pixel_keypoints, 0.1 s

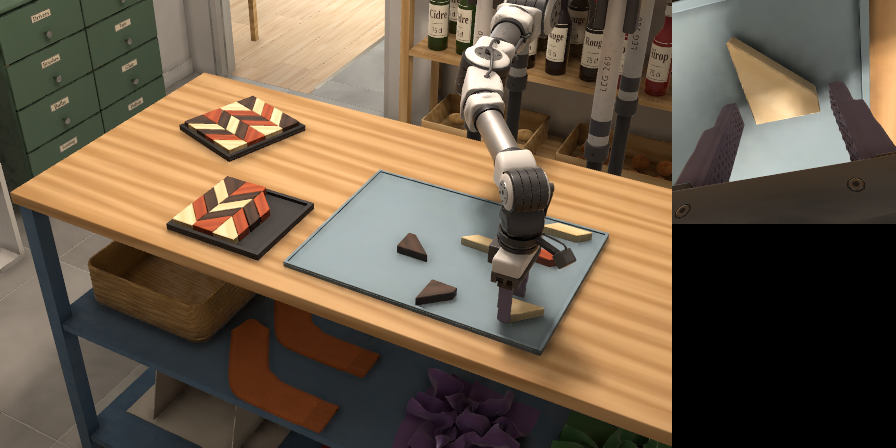R 298 132 1517, 2 82 57, -49 50 -71, 64. Base. Camera 1009, -2 -82 -56

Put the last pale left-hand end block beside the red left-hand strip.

R680532501679603495668631508
